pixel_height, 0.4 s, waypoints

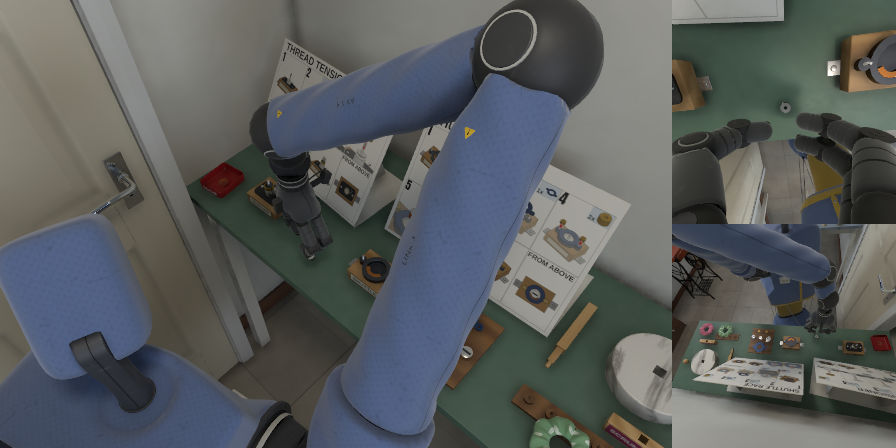R -124 854 696, 0 100 2, 58 1 -82, 26, tips 0 -25 158, 15 23 160, -15 24 160. Base. Camera 930, -5 76 65, 100 6 0

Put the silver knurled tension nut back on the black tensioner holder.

R309256002499499499499t500500500i500500500m500500500 B500500500
